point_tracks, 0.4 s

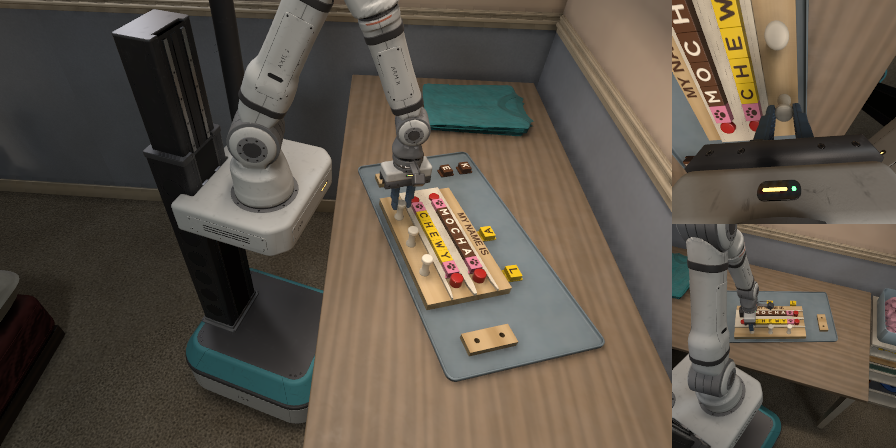R 162 -52 1097, 0 70 71, -97 16 -16, 24. Base. Camera 826, 1 -70 -71
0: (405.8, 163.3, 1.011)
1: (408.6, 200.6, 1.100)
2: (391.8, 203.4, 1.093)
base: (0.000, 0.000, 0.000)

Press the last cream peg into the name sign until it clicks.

0: (405.3, 167.7, 1.020)
1: (405.9, 204.7, 1.108)
2: (393.4, 206.7, 1.103)
